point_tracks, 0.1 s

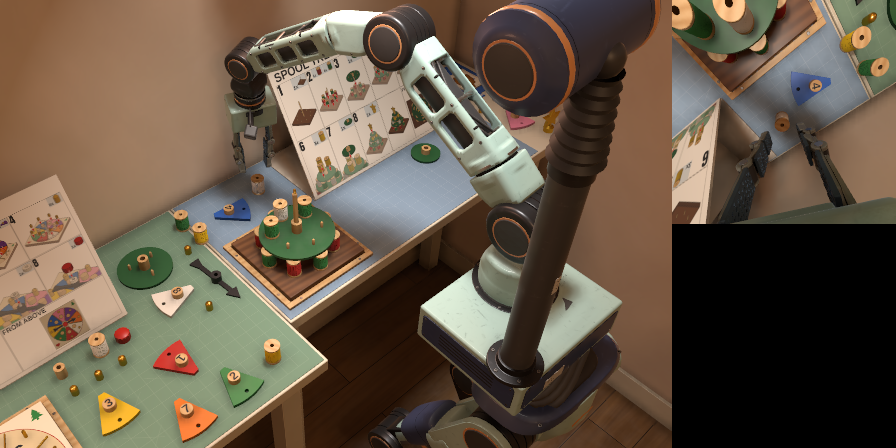R -180 -141 1611, -4 61 79, -94 25 -24, 45. Base. Camera 1125, 0 -71 -70
0: (250.6, 119.6, 1.516)
1: (267.7, 155.7, 1.619)
2: (239.2, 162.4, 1.603)
base: (0.000, 0.000, 0.000)

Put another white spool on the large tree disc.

0: (251.0, 121.1, 1.518)
1: (267.8, 156.8, 1.621)
2: (239.3, 163.4, 1.605)
